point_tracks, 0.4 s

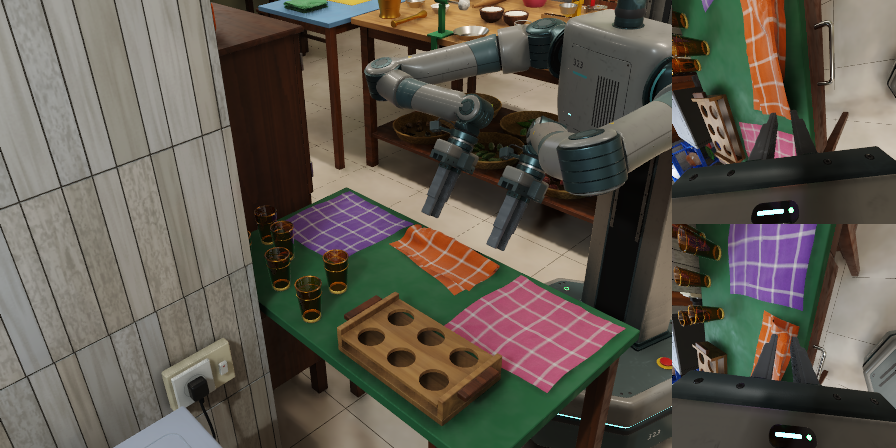R 232 -32 1624, -38 92 13, 66 18 73, 24. L 360 43 1490, -39 91 13, 66 18 73, 24. Base. Camera 1648, -7 -85 -52
0: (450.4, 164.3, 1.609)
1: (425.4, 208.2, 1.608)
2: (435.4, 211.6, 1.640)
10: (519.0, 192.8, 1.474)
11: (500.9, 243.7, 1.506)
12: (491.3, 240.6, 1.474)
base: (0.000, 0.000, 0.000)

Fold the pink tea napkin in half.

0: (450.9, 163.2, 1.608)
1: (425.9, 207.3, 1.608)
2: (435.9, 210.6, 1.640)
10: (519.7, 191.7, 1.473)
11: (501.7, 242.7, 1.504)
12: (492.1, 239.7, 1.472)
